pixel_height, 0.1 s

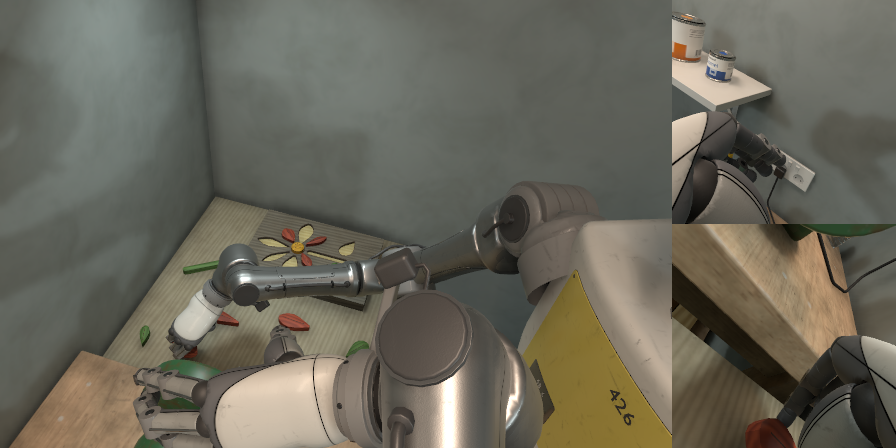R -237 987 624, -34 93 16, -50 -4 -86, 20, tips 14 24 134, 16 73 135, 7 47 75, -11 43 67. L -69 410 251, -43 60 68, 84 0 54, 104, tips 9 10 133, 25 -112 135, 6 -113 135, -11 -113 131. Camera 1039, 6 69 72, 100 -9 0

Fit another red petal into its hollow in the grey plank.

R191331085500509499485t500512498i501489498m500500497r500500497 L217356629500500500500
